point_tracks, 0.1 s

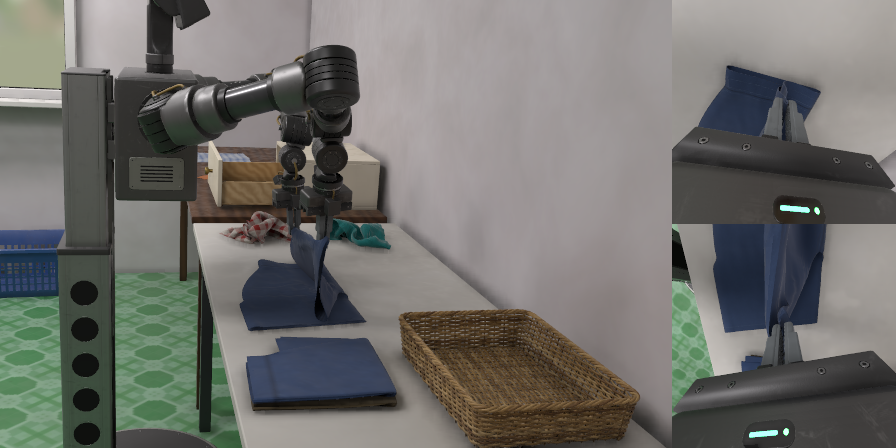R -30 31 1777, -8 89 45, 89 -14 43, 4. L -119 17 2199, 1 96 27, 94 -10 32, 7. Base. Camera 666, 6 -97 -24
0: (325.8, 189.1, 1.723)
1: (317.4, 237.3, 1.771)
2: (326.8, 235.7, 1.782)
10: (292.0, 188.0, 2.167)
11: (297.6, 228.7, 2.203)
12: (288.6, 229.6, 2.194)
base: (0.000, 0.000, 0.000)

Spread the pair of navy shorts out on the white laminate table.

0: (318.2, 198.6, 1.716)
1: (308.8, 245.9, 1.767)
2: (316.5, 244.3, 1.778)
10: (288.3, 191.5, 2.165)
11: (294.8, 231.9, 2.202)
12: (285.6, 233.0, 2.194)
